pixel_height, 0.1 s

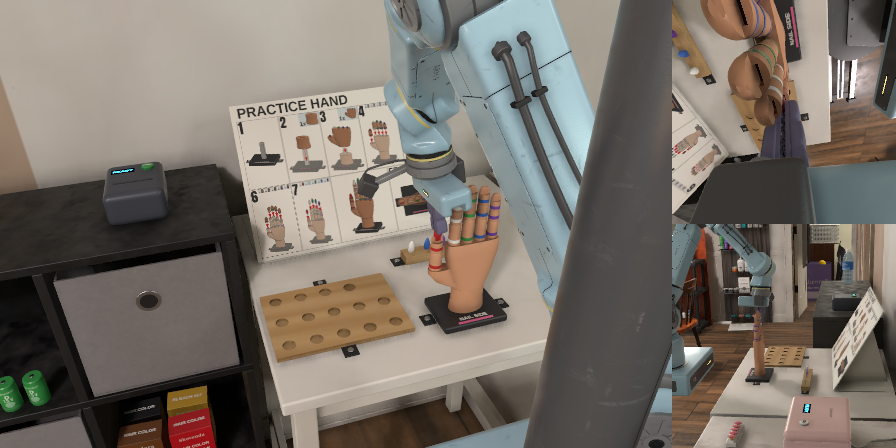R 137 422 702, 17 98 1, 27 -4 -96, 2. Base. Camera 608, -2 51 86, 100 3 0

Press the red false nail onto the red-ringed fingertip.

R437224182500500500498 B500500500
